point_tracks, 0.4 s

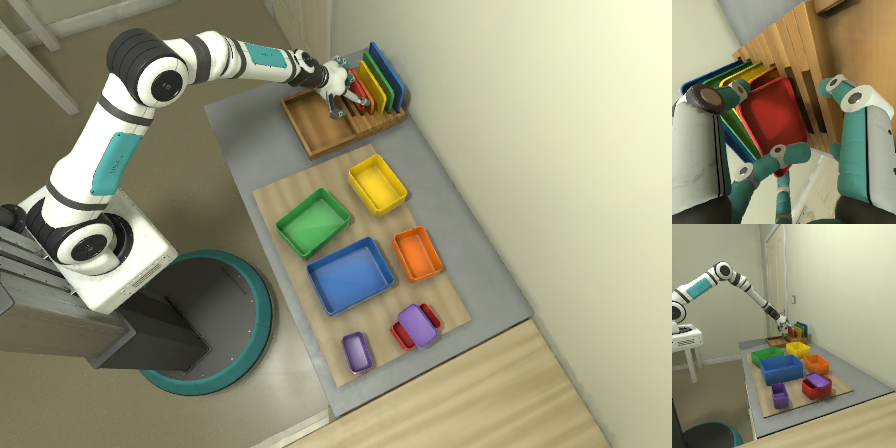R 41 -405 1204, 55 -8 83, -64 -69 35, 125, tips 0 -71 147, 68 -22 147, 42 58 147, -41 54 146, 17 6 113. Base. Camera 1104, 2 -35 -94
0: (325.9, 78.6, 1.105)
1: (364.9, 101.3, 1.179)
2: (333.5, 73.7, 1.230)
3: (0.000, -0.071, 0.147)
4: (0.068, -0.022, 0.147)
5: (0.042, 0.058, 0.147)
6: (-0.041, 0.054, 0.146)
7: (0.017, 0.006, 0.113)
base: (0.000, 0.000, 0.000)

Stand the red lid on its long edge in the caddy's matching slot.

0: (325.7, 80.3, 1.110)
1: (363.2, 100.6, 1.185)
2: (335.2, 76.0, 1.231)
3: (0.000, -0.063, 0.148)
4: (0.067, -0.022, 0.147)
6: (-0.034, 0.039, 0.146)
7: (0.018, 0.006, 0.114)
